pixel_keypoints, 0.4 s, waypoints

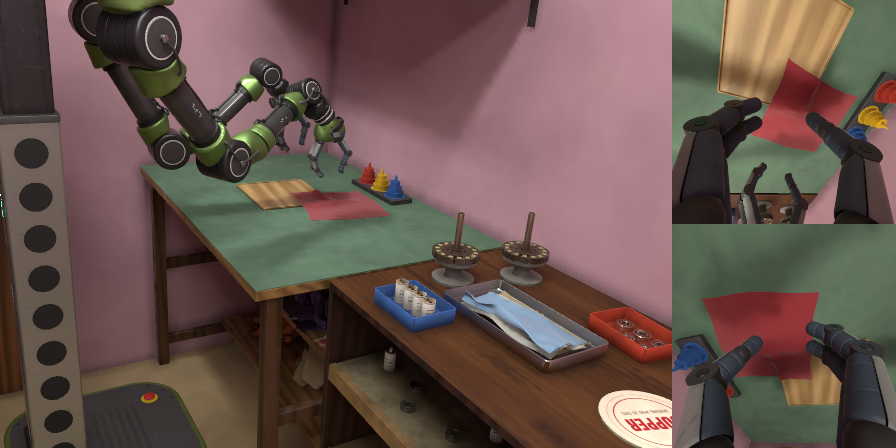R -16 -156 1863, 2 92 39, -94 15 -32, 48, tips 0 -33 145, 12 32 147, -12 32 147. L -130 -245 1968, 6 91 41, 75 -31 58, 48, tips 0 33 145, 12 -32 147, -12 -32 147. Base. Camera 1445, 6 -94 -35

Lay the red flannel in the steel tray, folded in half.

R515402537523458535499461533t500500500i500500500m500500500 L453320500464375499448381501t500500500i500500500m500500500 B500500500
